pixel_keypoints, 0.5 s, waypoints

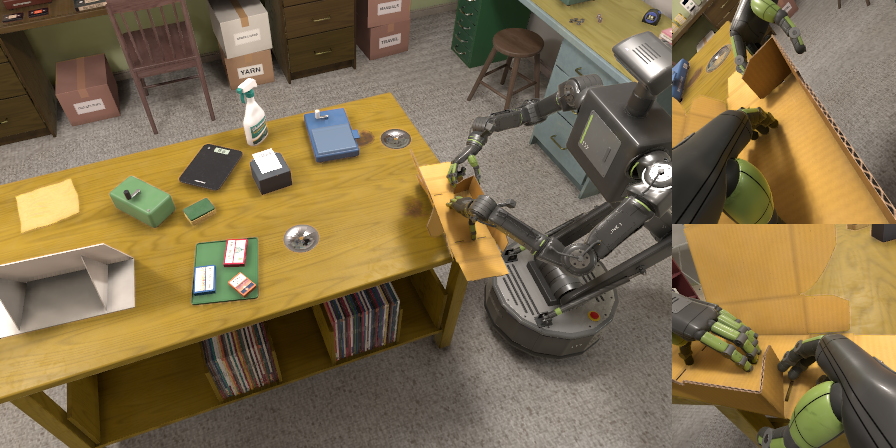R 465 -145 1854, 16 99 -4, -98 16 -10, 62, tips 15 8 125, 24 86 125, 6 86 125, -10 40 66, -21 39 60. L 439 -7 1771, 4 63 78, 20 76 -62, 96, tips 16 24 116, 21 -117 117, 4 -119 118, -13 -119 114, -28 -115 94. Base. Camera 2125, -3 -65 -76

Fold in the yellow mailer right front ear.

R623388501638436501619440501t500500500i500499500m500500500r500500500l500500500 L633464505634518503622481504t501495502i500500500m500513505r500499500l500500500 B500500500
